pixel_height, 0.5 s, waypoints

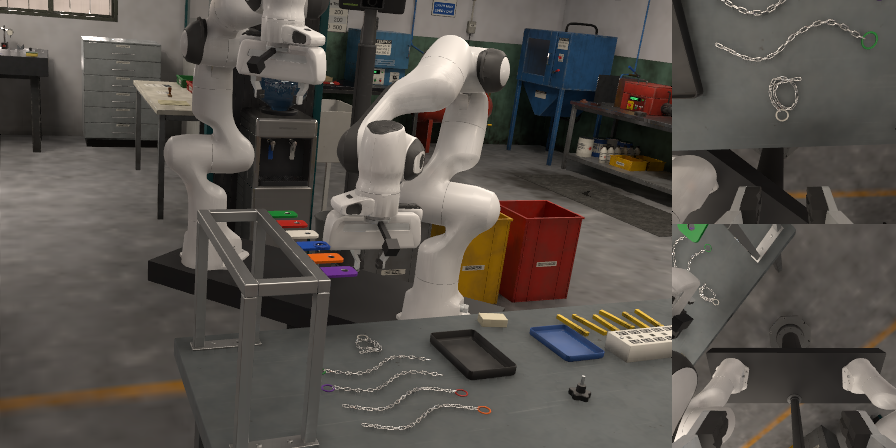R -105 195 1533, 0 100 0, -89 0 46, 80. L 114 495 1374, 0 100 0, -95 0 -32, 32. Camera 667, 3 29 96, 100 -9 0

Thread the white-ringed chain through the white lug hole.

R278094472 L362333011
